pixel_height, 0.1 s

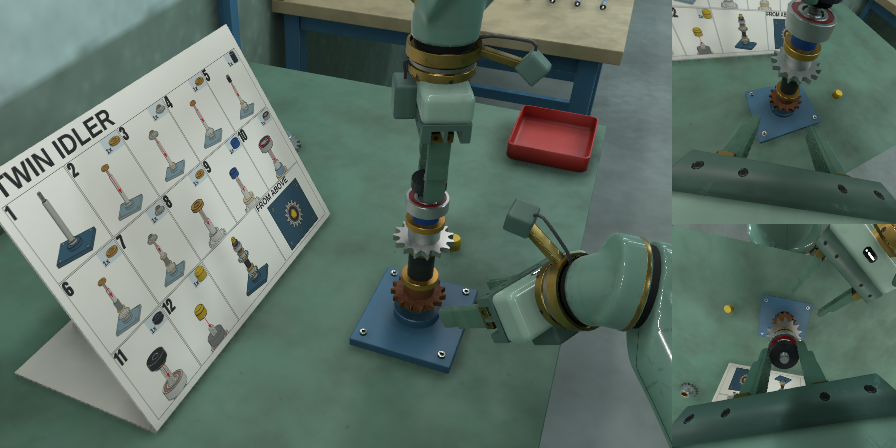R 102 405 628, 0 100 0, 2 0 -100, 36. L 152 520 562, -46 65 60, 79 0 61, 64. Base. Camera 610, 0 60 80, 100 0 0

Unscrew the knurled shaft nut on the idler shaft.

R430174209500499500488 L475301090 B500500500
